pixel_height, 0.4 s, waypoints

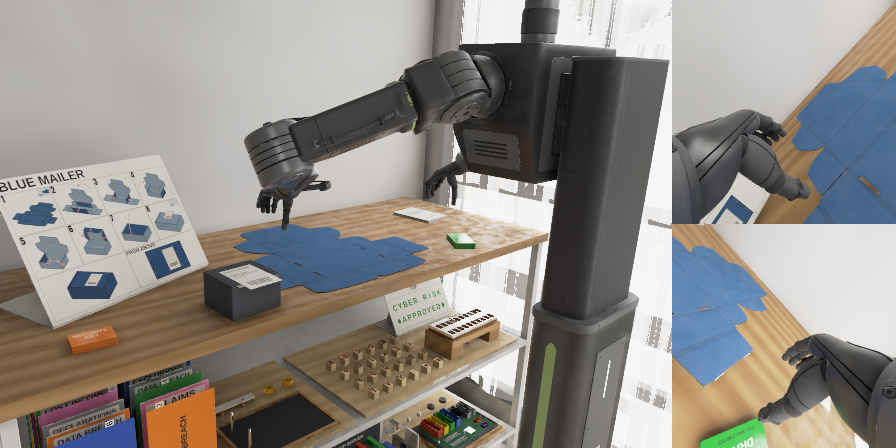R 308 355 1541, -6 100 4, -77 -7 64, 69, tips 13 -1 105, 18 80 105, 3 81 105, -10 80 102, -24 83 89. L -134 359 1310, -14 96 25, 46 29 -84, 69, tips 13 1 105, 18 -80 105, 3 -81 105, -10 -80 102, -24 -83 89. Base. Camera 487, 1 27 96, 100 -2 0

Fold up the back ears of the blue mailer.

R431205120503485506487t500506500i500492500m500492500r500492500l500493503 L270221114499516500487t500494500i500508500m500508500r500508500l501507503 B500500500
